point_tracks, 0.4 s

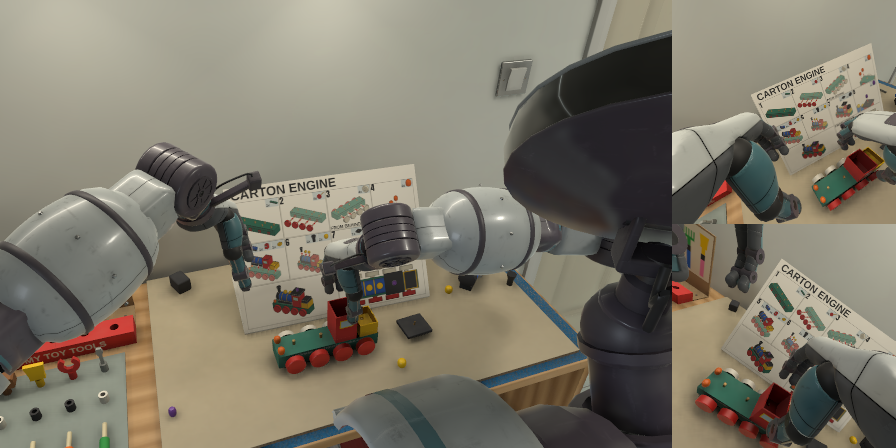R 14 143 1016, -3 82 57, -36 -53 76, 68, tips 21 13 153, 34 102 155, 9 102 155. L -164 74 928, 26 85 46, 22 41 -89, 68, tips 21 -13 153, 34 -102 155, 9 -102 154. Base. Camera 822, 2 -83 -56
0: (344.7, 247.7, 0.948)
1: (351.4, 313.2, 0.982)
2: (334.1, 283.5, 1.050)
3: (0.021, 0.013, 0.153)
4: (0.034, 0.102, 0.155)
5: (0.009, 0.102, 0.155)
10: (216.1, 206.1, 0.873)
11: (242.6, 278.3, 0.889)
12: (239.6, 254.1, 0.967)
13: (0.021, -0.013, 0.153)
14: (0.034, -0.102, 0.155)
15: (0.009, -0.102, 0.154)
base: (0.000, 0.000, 0.000)

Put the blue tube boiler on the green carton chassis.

0: (369.7, 218.8, 0.952)
1: (378.3, 284.6, 0.987)
2: (354.8, 258.1, 1.052)
5: (0.009, 0.103, 0.155)
10: (216.3, 206.0, 0.873)
11: (242.7, 278.3, 0.888)
12: (239.7, 254.1, 0.966)
